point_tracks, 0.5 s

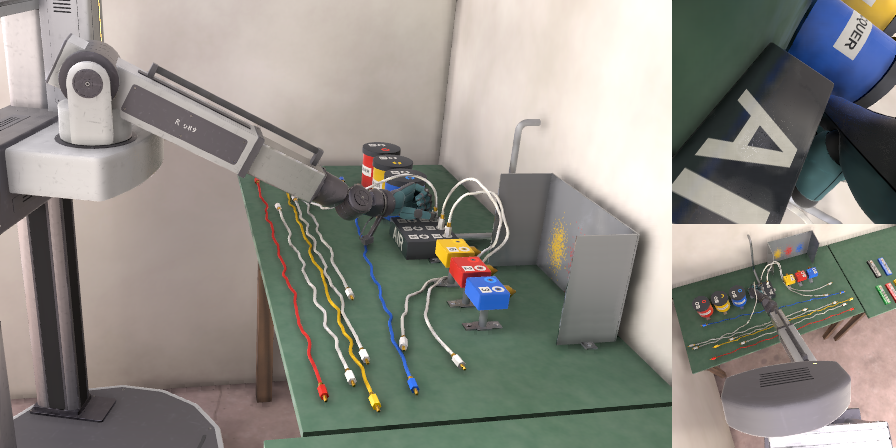R 246 -22 1822, 96 27 -5, 15 -37 92, 0, tips 15 39 104, 19 59 103, 7 32 70, -8 29 64, -17 31 57. Base. Camera 1518, 5 -92 -38
0: (389.1, 200.5, 1.828)
1: (437.2, 215.3, 1.813)
2: (437.5, 212.3, 1.831)
3: (0.015, 0.039, 0.104)
4: (0.019, 0.059, 0.103)
5: (0.007, 0.032, 0.070)
6: (-0.008, 0.029, 0.064)
7: (-0.017, 0.031, 0.057)
base: (0.000, 0.000, 0.000)

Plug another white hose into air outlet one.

0: (391.1, 194.4, 1.824)
1: (439.4, 209.3, 1.808)
2: (439.6, 206.4, 1.826)
3: (0.019, 0.052, 0.094)
4: (0.023, 0.042, 0.093)
5: (0.007, 0.032, 0.068)
6: (-0.008, 0.028, 0.061)
7: (-0.017, 0.031, 0.054)
